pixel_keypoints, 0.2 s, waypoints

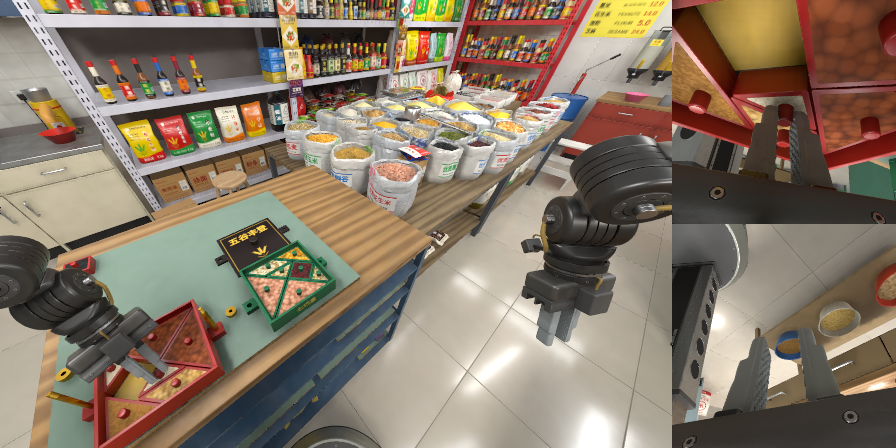R 379 192 390, 7 95 30, 98 -12 13, 24. L -355 290 441, 45 81 36, 50 -57 65, 12. Base. Camera 572, 0 -75 -66

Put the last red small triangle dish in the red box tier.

R731572500704666500726659500 L270660500331702509309735491 B500500500
